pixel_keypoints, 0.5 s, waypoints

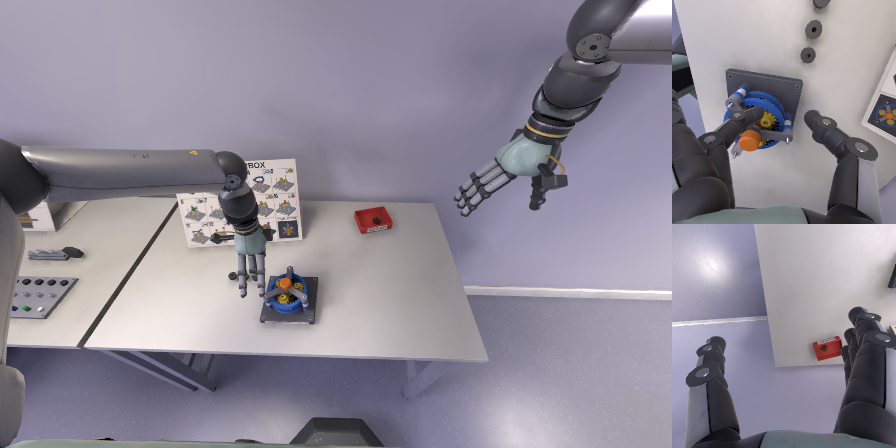R 337 -43 516, 0 68 73, -100 -2 2, 126, tips 0 -75 145, 23 74 147, 0 74 147, -23 74 147. L -215 110 712, 0 70 72, -4 -72 70, 44, tips 0 32 145, 23 -102 129, 0 -30 146, -23 -102 130. Base. Camera 744, 0 -68 -73

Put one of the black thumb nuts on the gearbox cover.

R694389500i500500500m500500500 L405528620418550608412578607t500501500i500499499m500500500r500500500 B500500500
